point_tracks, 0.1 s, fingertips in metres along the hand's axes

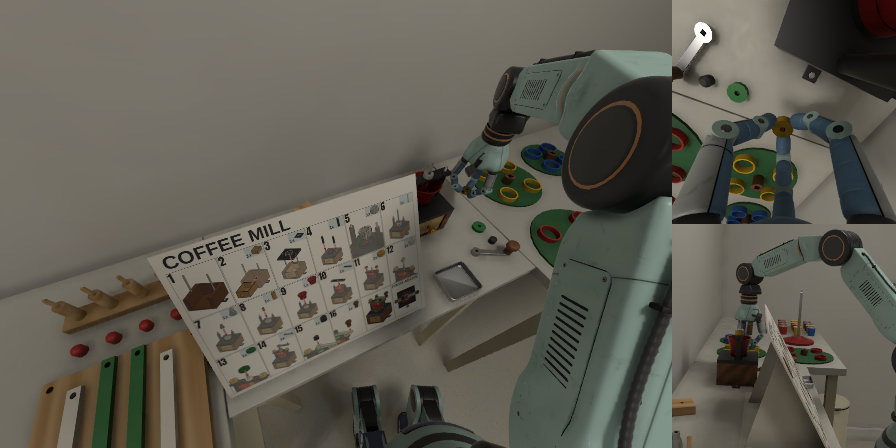R 346 -93 670, -1 62 79, -30 -75 59, 18, tips 0 -18 146, 15 8 146, -15 8 146. Camera 557, 0 -61 -79
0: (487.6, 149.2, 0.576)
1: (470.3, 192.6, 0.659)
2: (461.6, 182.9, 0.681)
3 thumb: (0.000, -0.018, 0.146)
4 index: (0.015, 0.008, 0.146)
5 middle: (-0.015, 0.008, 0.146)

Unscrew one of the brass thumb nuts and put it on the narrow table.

0: (480.1, 164.0, 0.609)
1: (462.6, 201.7, 0.696)
2: (458.2, 195.7, 0.710)
3 thumb: (0.000, -0.005, 0.140)
4 index: (0.002, -0.002, 0.138)
5 middle: (-0.003, -0.001, 0.139)
